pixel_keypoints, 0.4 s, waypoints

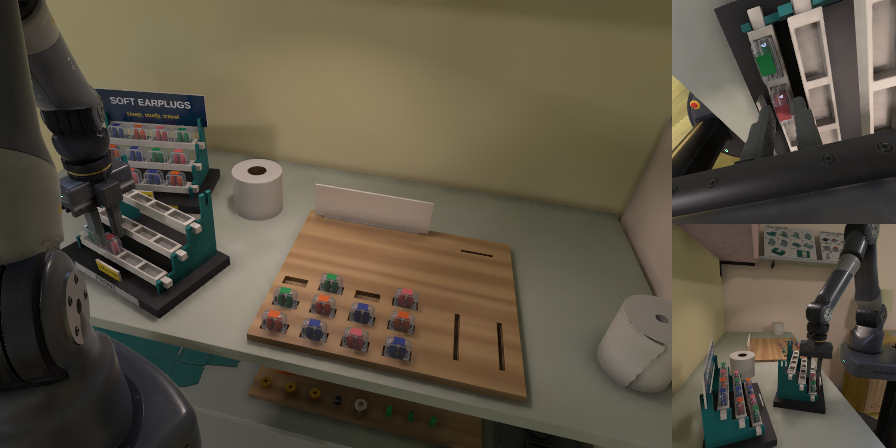R -392 17 801, -5 81 58, 53 -47 71, 22. Base. Camera 1320, 5 -81 -58

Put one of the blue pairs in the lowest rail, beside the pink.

R257374444262484445288464453
